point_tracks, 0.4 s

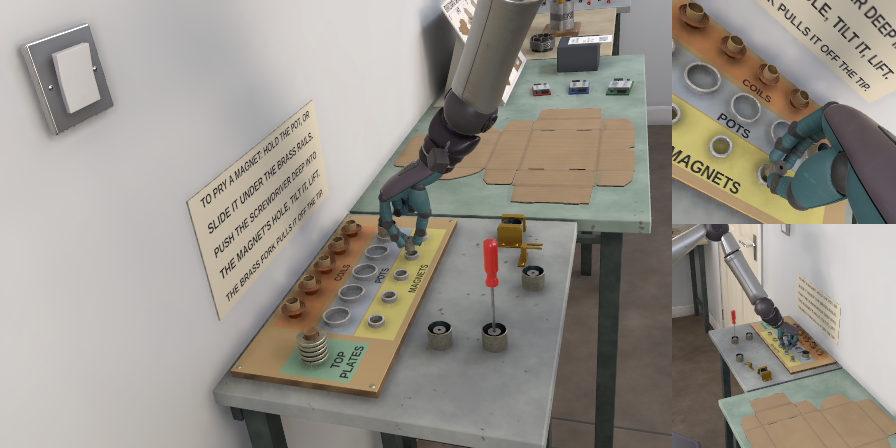R 118 22 1081, 17 89 43, -92 -2 39, 9, tips 15 34 125, 24 58 125, 6 59 125, -10 42 60, -22 40 54. Base. Camera 554, -15 -88 -44
0: (398.6, 168.0, 1.029)
1: (416.5, 236.6, 1.076)
2: (399.2, 236.1, 1.087)
3: (0.015, 0.034, 0.125)
4: (0.024, 0.058, 0.125)
5: (0.006, 0.059, 0.125)
6: (-0.010, 0.042, 0.060)
7: (-0.022, 0.040, 0.054)
base: (0.000, 0.000, 0.000)

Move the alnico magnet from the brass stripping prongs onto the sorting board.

0: (383.6, 170.6, 1.041)
1: (413.1, 236.3, 1.078)
2: (401.8, 238.1, 1.088)
3: (0.016, 0.036, 0.124)
4: (0.023, 0.056, 0.124)
5: (0.007, 0.059, 0.125)
6: (-0.010, 0.041, 0.062)
7: (-0.021, 0.040, 0.057)
